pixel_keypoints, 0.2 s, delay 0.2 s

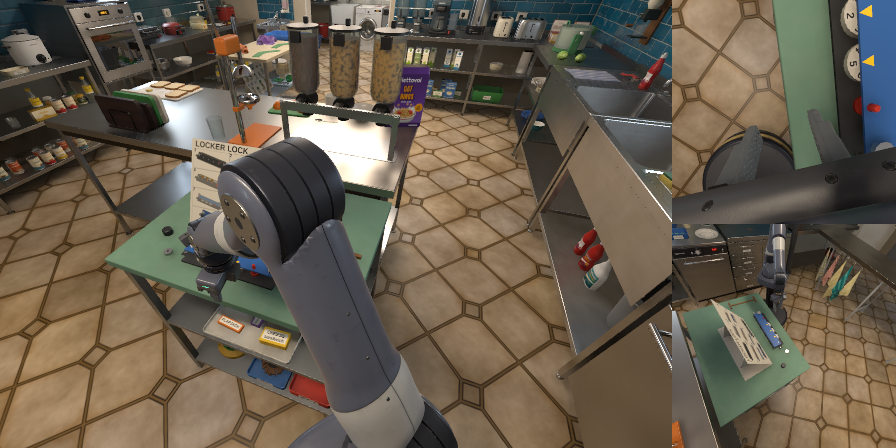R -283 158 721, -20 63 75, 19 -73 66, 50. Base. Camera 693, 0 -74 -67

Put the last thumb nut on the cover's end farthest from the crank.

R360580444361633456369591453 B500500500
